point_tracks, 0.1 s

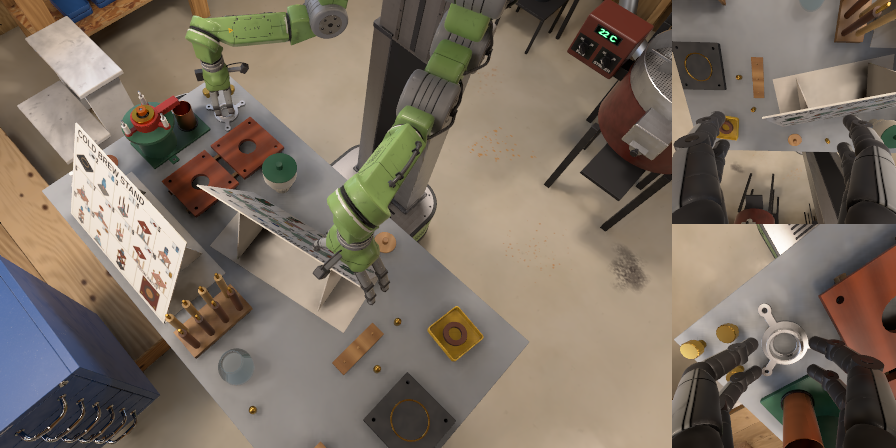R -330 -359 1413, -2 43 90, 21 89 -41, 55, tips 18 -36 146, 18 35 146, -18 35 146, -18 -35 146. L 27 82 930, -2 43 90, -70 -65 29, 126, tips 18 74 147, 18 -74 147, -18 -74 147, -18 74 147. Base. Camera 1188, 3 -43 -90
0: (214.5, 71.4, 1.305)
1: (221.3, 90.6, 1.429)
2: (224.3, 110.7, 1.398)
3: (0.018, -0.036, 0.146)
4: (0.018, 0.035, 0.146)
5: (-0.018, 0.035, 0.146)
6: (-0.018, -0.035, 0.146)
10: (352.7, 241.0, 0.821)
11: (322.9, 240.2, 0.951)
12: (376.5, 291.6, 0.909)
13: (0.018, 0.074, 0.147)
14: (0.018, -0.074, 0.147)
15: (-0.018, -0.074, 0.147)
16: (-0.018, 0.074, 0.147)
base: (0.000, 0.000, 0.000)

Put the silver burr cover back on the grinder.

0: (215.4, 75.9, 1.318)
1: (222.7, 95.4, 1.441)
2: (224.4, 113.6, 1.412)
3: (0.018, -0.031, 0.147)
4: (0.018, 0.031, 0.146)
5: (-0.018, 0.030, 0.146)
6: (-0.018, -0.031, 0.146)
10: (352.6, 241.0, 0.821)
11: (322.9, 240.2, 0.951)
12: (376.4, 291.6, 0.909)
